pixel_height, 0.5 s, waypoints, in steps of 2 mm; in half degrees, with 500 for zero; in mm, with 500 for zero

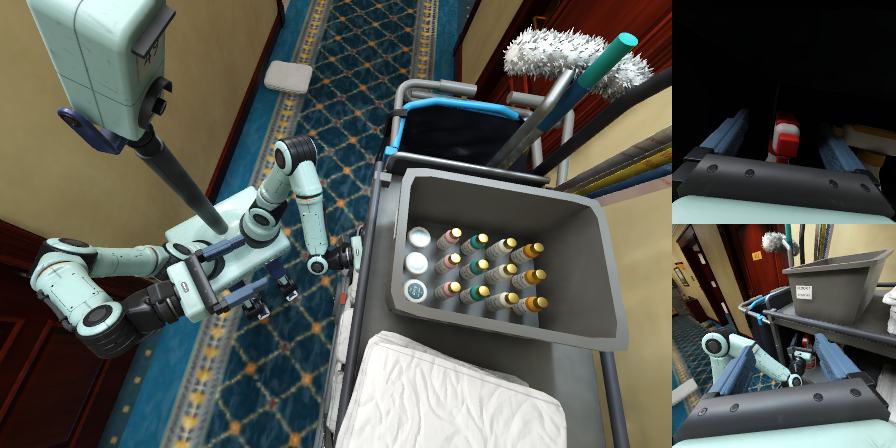R -132 537 149, 83 18 52, 54 -3 -84, 84. L 205 775 260, 96 -27 9, 9 0 -100, 94. Camera 1956, 4 92 39, 100 -5 0

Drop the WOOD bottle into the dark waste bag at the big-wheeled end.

R248262709 L374258582500505509501
